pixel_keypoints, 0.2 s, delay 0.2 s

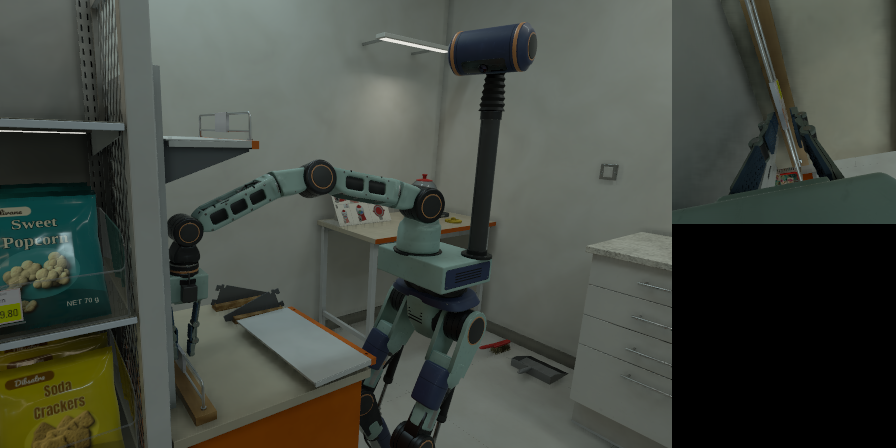R -357 288 986, -8 98 17, 81 -4 59, 24. Base. Camera 585, 3 -98 -20

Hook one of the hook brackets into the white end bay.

R357576526344649528366645525 B500500500
